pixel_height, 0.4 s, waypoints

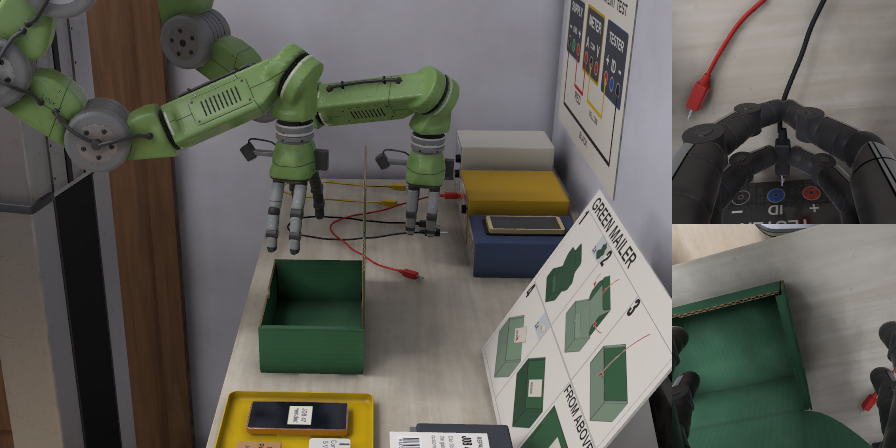R -65 582 1387, 0 100 0, 25 0 97, 126, tips 18 -74 147, 18 74 147, -18 74 147, -18 -74 147. L 154 656 1562, -4 100 1, 14 0 99, 0, tips 19 3 147, 18 -6 147, -18 -11 145, -18 10 145. Base. Camera 719, 0 38 92, 100 0 0

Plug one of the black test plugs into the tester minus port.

R296226137500500500500 L433251036500489501500t500468477i500545463m500541471r500459471 B500500500
